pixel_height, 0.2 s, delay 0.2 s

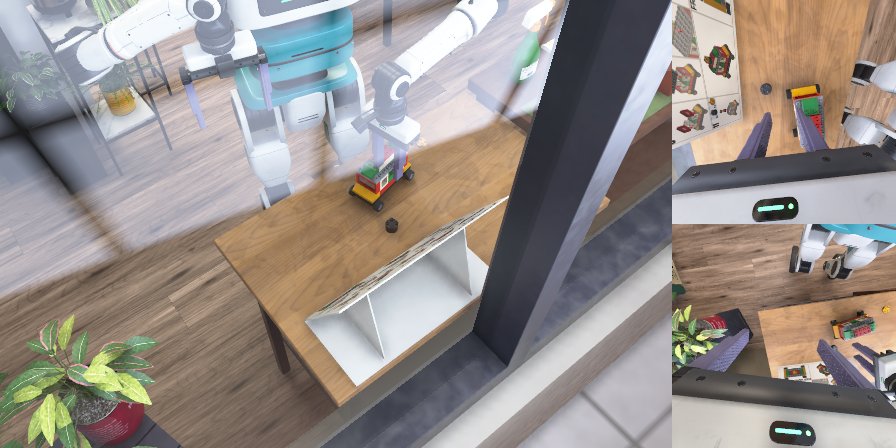R -246 843 909, 0 100 0, 94 0 34, 128. L 69 1058 934, 0 100 0, -74 0 67, 46. Base. Camera 1215, -4 81 59, 100 5 0

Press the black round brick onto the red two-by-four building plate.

R234111372500500500500 L392210068499504500500 B500500500
